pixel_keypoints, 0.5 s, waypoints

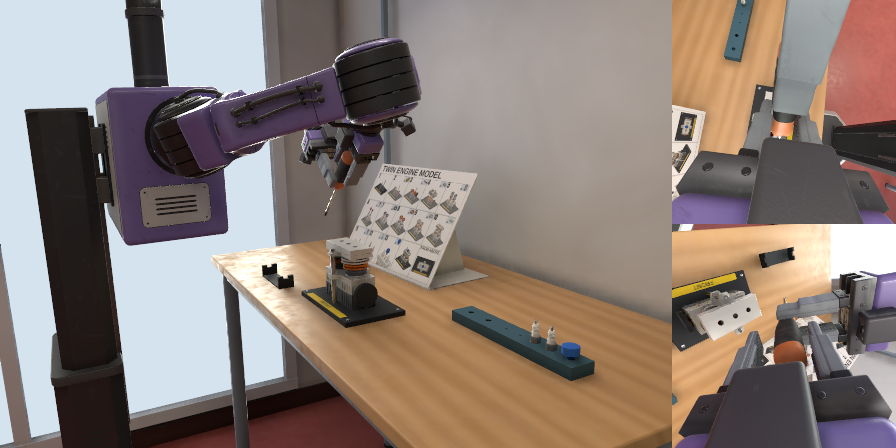R 22 -116 1154, -28 59 75, -33 -80 50, 56. L 9 -97 1189, 32 82 -47, -90 12 -41, 29. Base. Camera 416, -4 -98 -19

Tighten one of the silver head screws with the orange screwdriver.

R527354502512426511506407493 L486369500495433501511431498 B500500500
